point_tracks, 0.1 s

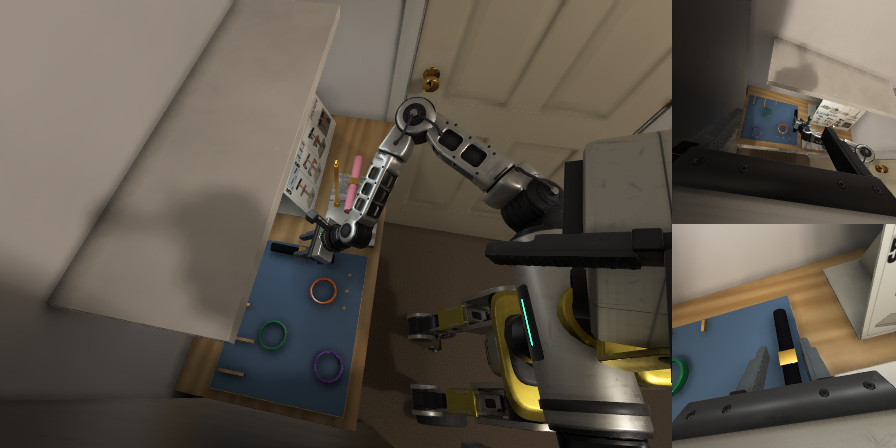R -97 62 893, -69 18 70, 24 -86 46, 43. L 100 75 194, -67 6 74, 26 -92 31, 110. Base. Camera 887, -1 -48 -88
0: (329.3, 238.6, 0.808)
1: (297.2, 255.1, 0.878)
2: (303.7, 235.1, 0.907)
10: (881.1, 430.1, 0.105)
11: (508.9, 246.4, 0.214)
12: (486.7, 469.3, 0.174)
base: (0.000, 0.000, 0.000)

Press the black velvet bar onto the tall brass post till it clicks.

0: (328.4, 238.9, 0.814)
1: (296.6, 255.9, 0.883)
2: (302.6, 235.8, 0.912)
10: (885.3, 430.9, 0.104)
11: (509.6, 246.2, 0.213)
12: (487.6, 470.0, 0.173)
